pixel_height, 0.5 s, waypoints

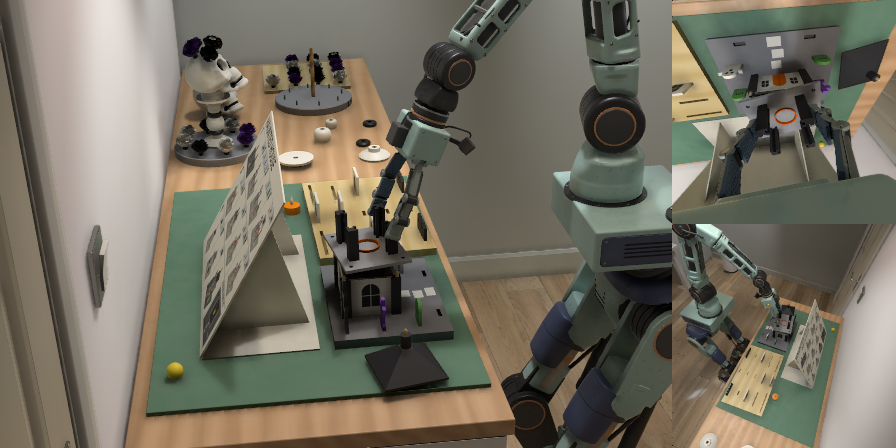R 59 739 1555, -39 91 -11, 28 0 -96, 85. Base. Camera 918, -2 43 90, 100 4 0

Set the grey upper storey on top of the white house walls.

R386219177500517500489 B500500500
